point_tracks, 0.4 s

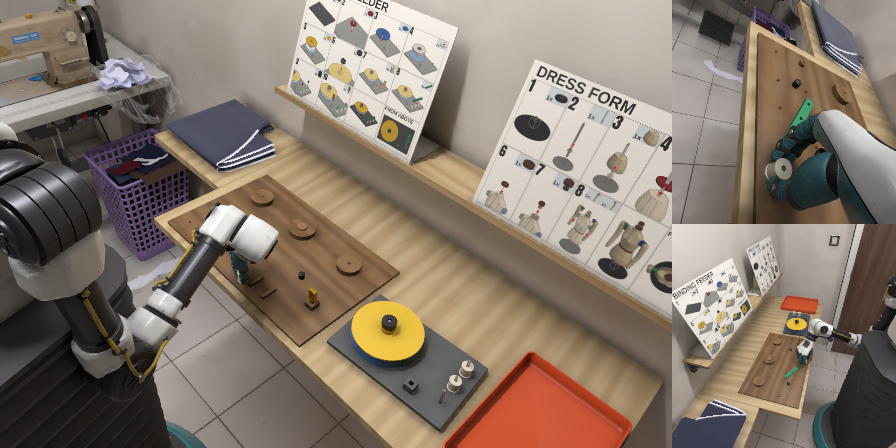R -210 111 1197, -7 75 66, -31 -64 70, 17, tips 15 30 125, 25 61 126, 7 63 126, -10 40 66, -21 39 60. Base. Camera 919, 8 -75 -66
0: (238.6, 232.9, 1.119)
1: (242.8, 278.3, 1.185)
2: (239.7, 266.6, 1.210)
3: (0.015, 0.030, 0.125)
4: (0.025, 0.061, 0.126)
5: (0.007, 0.063, 0.126)
6: (-0.010, 0.040, 0.066)
7: (-0.021, 0.039, 0.060)
base: (0.000, 0.000, 0.000)

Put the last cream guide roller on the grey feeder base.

0: (238.9, 231.3, 1.115)
1: (242.3, 274.3, 1.187)
2: (240.6, 267.8, 1.201)
3: (0.016, 0.040, 0.122)
4: (0.023, 0.057, 0.124)
5: (0.007, 0.061, 0.125)
6: (-0.010, 0.040, 0.063)
7: (-0.021, 0.039, 0.058)
